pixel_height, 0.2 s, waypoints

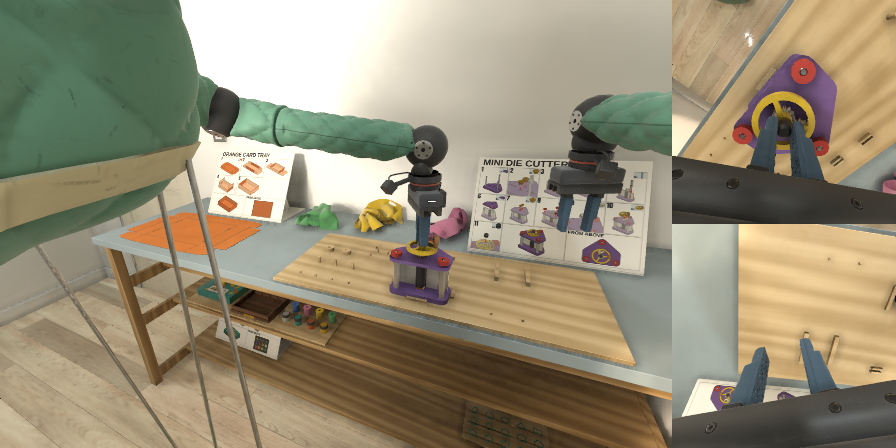R 480 266 619, 0 100 0, -99 0 11, 35. L 183 307 680, 0 100 -1, -2 1 100, 15. Base. Camera 458, -2 36 93, 100 5 0

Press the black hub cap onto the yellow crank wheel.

R573224192 L421238150500500500485 B500500500
